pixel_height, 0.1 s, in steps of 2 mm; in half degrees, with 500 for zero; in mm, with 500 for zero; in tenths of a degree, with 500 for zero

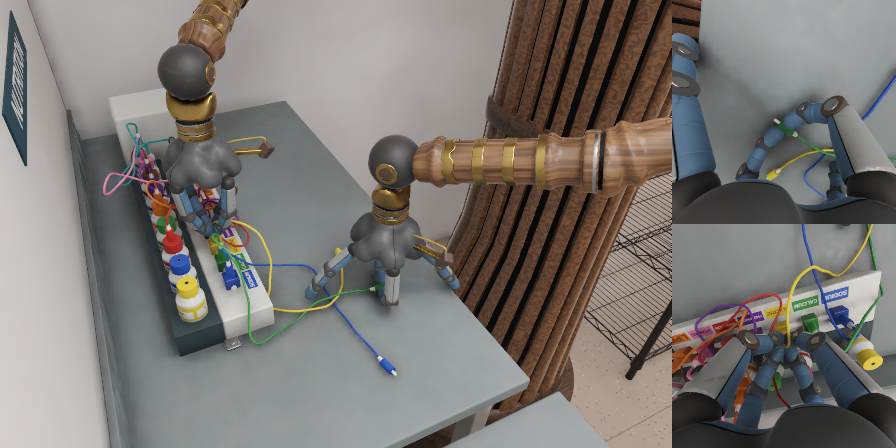R -222 591 726, 0 100 -6, -57 -5 -82, 0, tips 0 -11 178, 10 0 179, 0 9 179, -8 0 178. L 91 700 667, 0 100 0, 10 0 -99, 6, tips 0 13 161, 134 0 167, 1 -13 161, -134 0 167. Base. Camera 1562, 0 63 78, 100 -1 0

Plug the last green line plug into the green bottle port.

R213228481500500500500t500519488i471500479m501471479r526500481 L381291430500500499494t500483486i493500505m499527477r507500505 B500500500
